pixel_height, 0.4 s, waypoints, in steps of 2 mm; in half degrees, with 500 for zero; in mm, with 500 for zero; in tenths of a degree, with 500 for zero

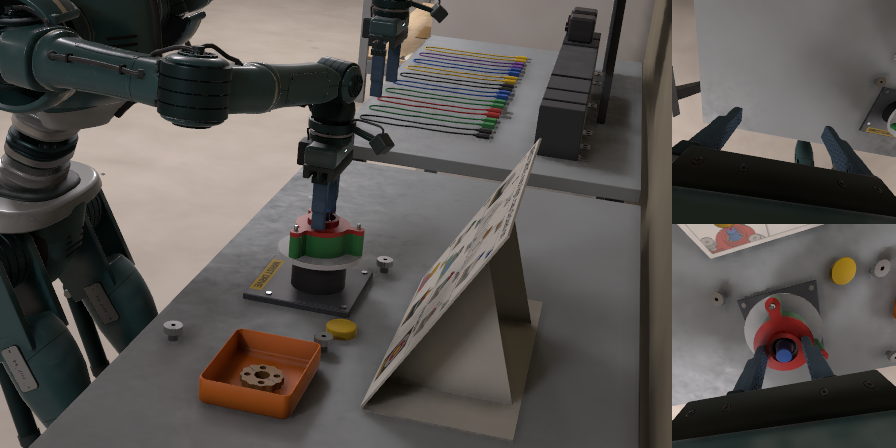R 29 597 1548, -1 100 0, -26 0 -96, 47. L 124 478 1923, 0 100 0, -27 0 -96, 110. Base. Camera 1540, 3 37 93, 100 -8 0

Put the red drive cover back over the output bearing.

R323214472500500500510 L383081531 B500500500
